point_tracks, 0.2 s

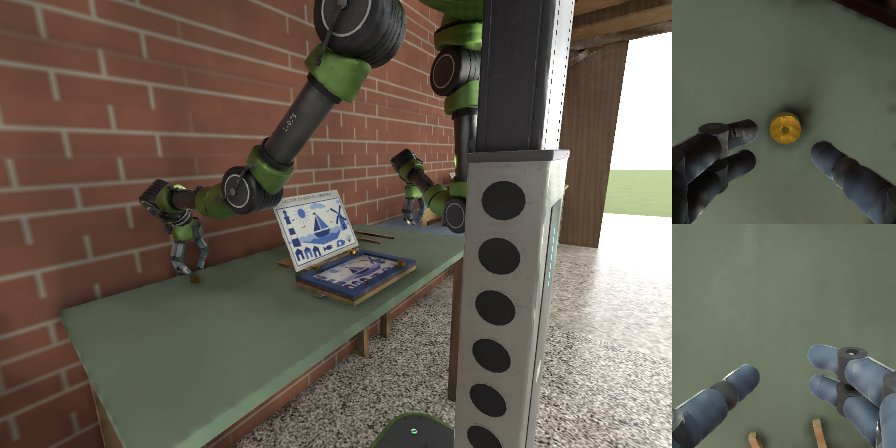R 308 -16 1175, 4 98 20, -78 16 -61, 33, tips 0 -26 145, 12 25 146, -12 24 147. L -443 131 931, 4 98 20, 44 -20 88, 36, tips 0 27 145, 12 -26 147, -12 -26 147. Base. Camera 358, -3 -98 -21
0: (414.3, 188.0, 1.151)
1: (418.1, 217.8, 1.192)
2: (409.8, 219.8, 1.159)
3: (0.000, -0.026, 0.145)
4: (0.012, 0.025, 0.146)
5: (-0.012, 0.024, 0.147)
10: (186.3, 227.6, 0.907)
11: (199.4, 262.6, 0.956)
12: (183.9, 268.5, 0.907)
13: (0.000, 0.027, 0.145)
14: (0.012, -0.026, 0.147)
15: (-0.012, -0.026, 0.147)
base: (0.000, 0.000, 0.000)

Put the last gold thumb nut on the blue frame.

0: (414.3, 188.0, 1.151)
1: (418.1, 217.8, 1.192)
2: (409.7, 219.8, 1.159)
3: (0.000, -0.026, 0.146)
4: (0.012, 0.024, 0.146)
10: (187.1, 230.7, 0.910)
11: (199.9, 265.4, 0.959)
12: (184.5, 271.4, 0.910)
